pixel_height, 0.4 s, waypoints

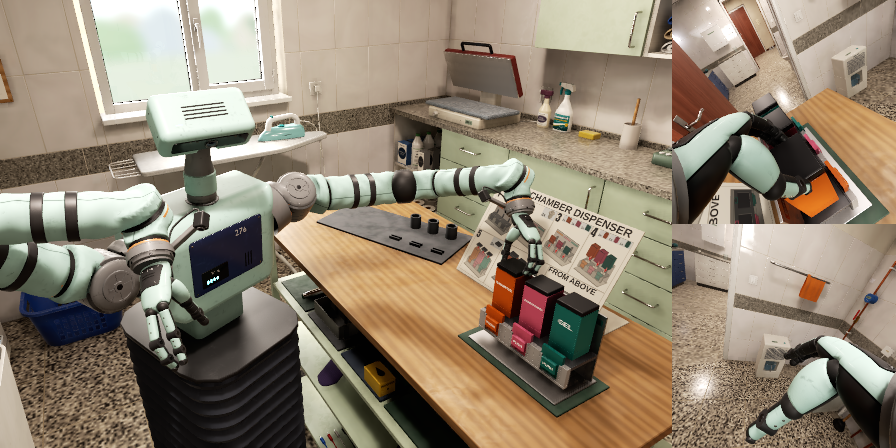R -212 421 533, 46 88 -12, -6 -11 -99, 81, tips 13 -10 103, 18 89 104, 3 90 105. L 385 554 933, -28 95 -16, -47 1 88, 51, tips 13 -8 104, 18 -72 105, 4 -73 106. Base. Camera 760, -1 43 90, 100 3 0

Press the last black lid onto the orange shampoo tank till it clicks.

R191337339 L514265202500500500485t504458486i500529494m501516497 B500500500
